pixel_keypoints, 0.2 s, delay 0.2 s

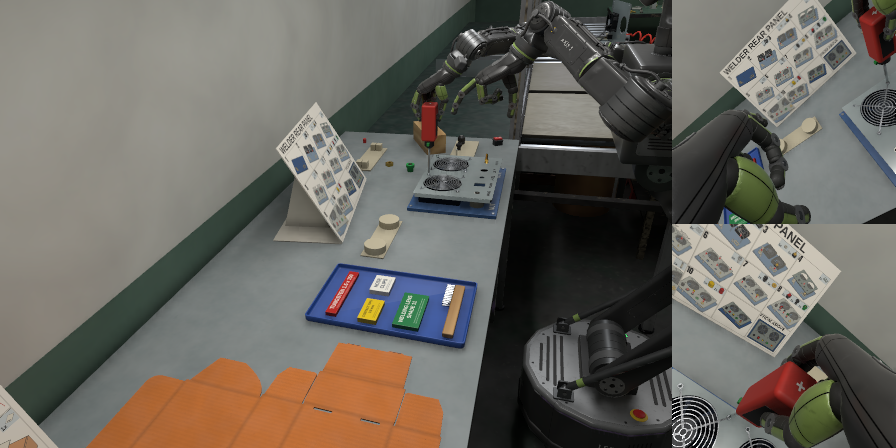R 273 -313 1515, 5 89 46, -96 -9 28, 35, tips 18 21 124, 22 72 125, 5 71 125, -10 43 55, -22 42 51. L 361 -261 1206, 8 88 47, 93 10 -35, 61, tips 14 -6 125, 19 -31 88, 4 -132 119, -9 -33 68, -19 -34 62. Base. Camera 690, -7 -88 -47

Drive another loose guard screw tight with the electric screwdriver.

R593275500598338501586337498t502543482i499476492m500480492r500499501l501499500 L657252500674332499634331501t500500500i500500500r500500499l501500501
